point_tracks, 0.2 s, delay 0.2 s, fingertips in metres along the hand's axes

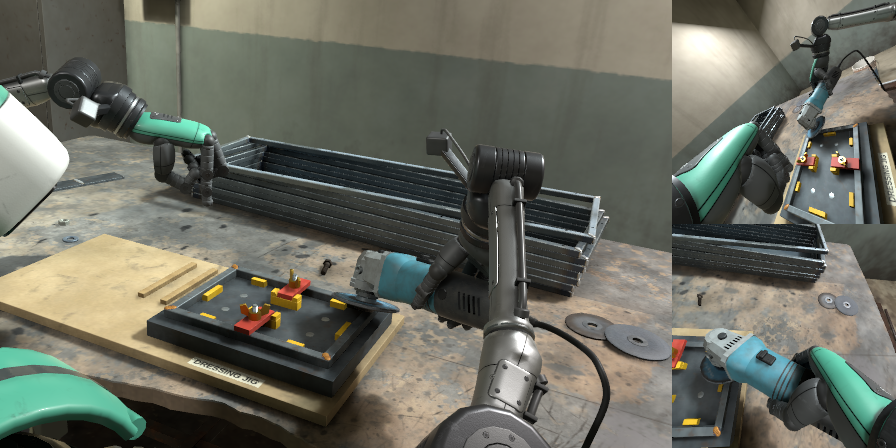R 122 103 799, -57 76 32, 64 17 75, 31, tips 22 26 123, 18 79 125, 3 67 124, -12 65 121, -27 68 109. L -178 -37 876, 27 88 38, -94 32 -7, 0, tips 21 -44 80, 18 -45 124, 6 -44 74, -10 -40 66, -23 -38 60. Base. Camera 500, 7 -93 -35
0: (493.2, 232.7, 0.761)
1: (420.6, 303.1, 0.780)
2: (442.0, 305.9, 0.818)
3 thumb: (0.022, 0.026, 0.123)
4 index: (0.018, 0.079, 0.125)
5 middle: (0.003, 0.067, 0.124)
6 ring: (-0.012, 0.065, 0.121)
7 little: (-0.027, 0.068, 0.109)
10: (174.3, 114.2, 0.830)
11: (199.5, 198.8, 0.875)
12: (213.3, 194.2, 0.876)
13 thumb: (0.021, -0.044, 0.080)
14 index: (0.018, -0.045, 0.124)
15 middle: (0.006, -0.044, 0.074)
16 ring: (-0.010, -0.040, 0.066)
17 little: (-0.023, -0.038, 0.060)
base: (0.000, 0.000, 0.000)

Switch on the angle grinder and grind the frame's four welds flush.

0: (494.2, 231.7, 0.758)
1: (424.4, 302.6, 0.783)
2: (439.7, 304.5, 0.811)
3 thumb: (0.021, 0.064, 0.106)
4 index: (0.020, 0.049, 0.118)
5 middle: (0.005, 0.056, 0.120)
6 ring: (-0.012, 0.066, 0.121)
7 little: (-0.028, 0.068, 0.109)
10: (172.8, 113.5, 0.828)
11: (198.3, 198.3, 0.873)
12: (212.2, 193.7, 0.875)
14 index: (0.017, -0.047, 0.124)
16 ring: (-0.010, -0.040, 0.067)
